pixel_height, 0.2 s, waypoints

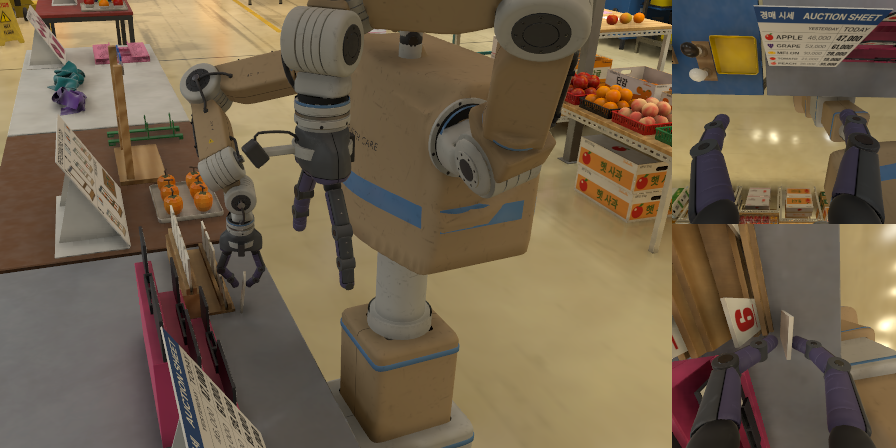R -200 811 1367, -4 99 16, 99 2 14, 14, tips 0 -15 146, 0 15 147. L -11 377 718, 0 100 0, -39 0 92, 126, tips 0 75 146, 0 -74 147. Base. Camera 888, 1 44 90, 100 -2 0

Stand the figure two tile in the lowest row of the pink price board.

R241279076488500499499t500500500i500500499 L321245511500500500500 B500500500
